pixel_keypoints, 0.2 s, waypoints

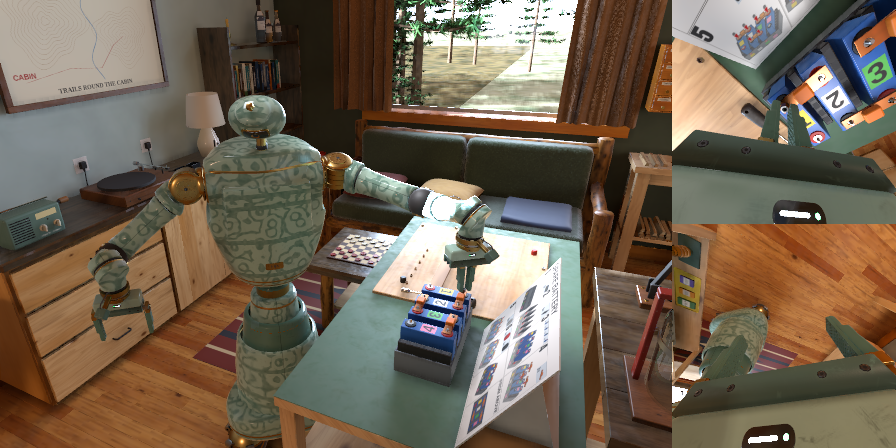R -564 290 1213, -1 87 49, -97 12 -23, 110. L 343 165 1197, 3 91 42, -98 10 -15, 12. Base. Camera 802, -2 -91 -41

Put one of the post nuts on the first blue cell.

R282606500 L631527498619589496634586499 B500500500
